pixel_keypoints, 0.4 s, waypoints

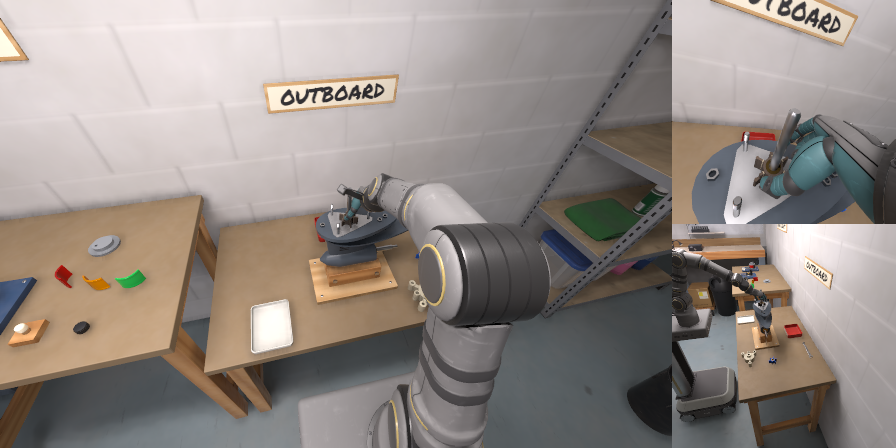R 39 -38 745, -45 54 71, 30 -66 69, 31, tips 13 10 104, 13 71 105, 5 37 63. Base. Head -12 44. Camera 805, 0 -72 -69

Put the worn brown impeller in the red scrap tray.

R535446523510494525513479516t500500500i500498500m500500500 B500500500 E500500
